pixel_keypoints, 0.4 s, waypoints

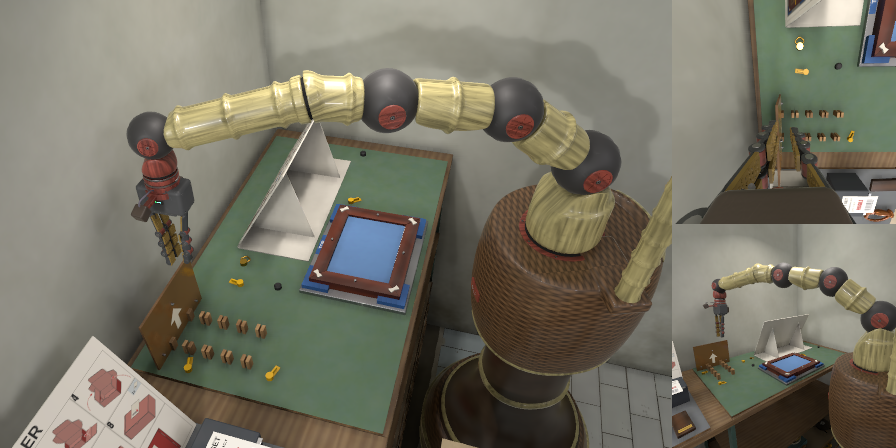R -322 59 1145, 0 77 64, 97 16 -19, 19. Base. Camera 1035, -3 -72 -69

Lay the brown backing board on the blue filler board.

R325488506329551507346557506 B500500500
